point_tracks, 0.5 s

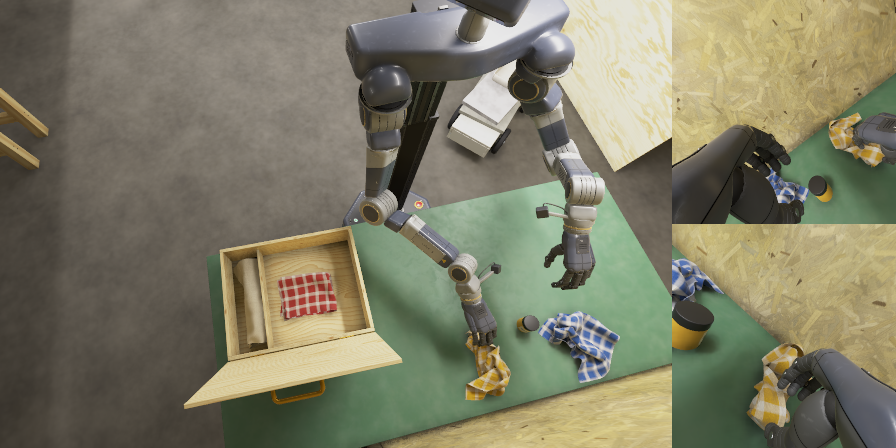R 442 325 1115, 13 62 78, 40 69 -61, 41, tips 15 19 124, 21 75 126, 4 75 125, -13 76 121, -28 78 109. L 581 133 969, -6 58 81, -12 -81 57, 43, tips 15 -18 124, 21 -75 126, 4 -76 125, -13 -76 122, -28 -78 109. Base. Camera 2060, 0 -39 -92
0: (486.2, 311.9, 1.022)
1: (472.2, 320.0, 1.134)
2: (484.9, 337.2, 1.097)
3: (0.015, 0.019, 0.124)
4: (0.021, 0.075, 0.126)
5: (0.004, 0.075, 0.125)
6: (-0.013, 0.076, 0.121)
7: (-0.028, 0.078, 0.109)
10: (579.1, 249.6, 0.872)
11: (546.6, 262.6, 0.987)
12: (557.3, 283.5, 0.951)
13: (0.015, -0.018, 0.124)
14: (0.021, -0.075, 0.126)
15: (0.004, -0.076, 0.125)
16: (-0.013, -0.076, 0.122)
17: (-0.028, -0.078, 0.109)
base: (0.000, 0.000, 0.000)

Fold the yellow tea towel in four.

0: (484.7, 314.7, 1.038)
1: (470.5, 321.2, 1.151)
2: (482.8, 338.5, 1.115)
4: (0.021, 0.076, 0.126)
5: (0.004, 0.074, 0.125)
6: (-0.013, 0.075, 0.121)
7: (-0.028, 0.077, 0.109)
15: (0.004, -0.075, 0.125)
